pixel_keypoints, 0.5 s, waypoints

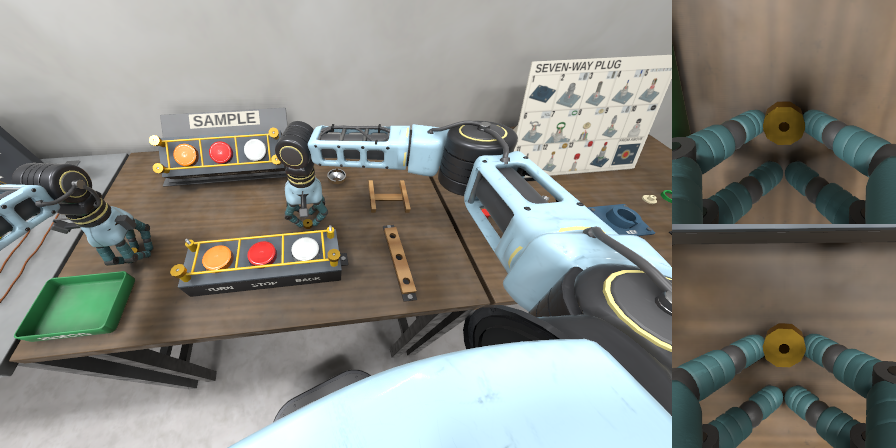R -74 -19 654, 0 59 80, -99 9 -7, 20, tips 18 -18 131, 19 19 131, -19 8 128, -19 -9 128. L -465 64 592, 0 59 80, -11 -80 59, 20, tips 19 18 131, 19 -18 131, -19 -8 128, -19 9 128. Base. Camera 529, 0 -60 -80

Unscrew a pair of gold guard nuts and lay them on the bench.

R465434488481484490459486489t500490500i500509500m500514502r500486502 L263489489307521500297553481t500510500i500490500m500485502r500514502 B500500500
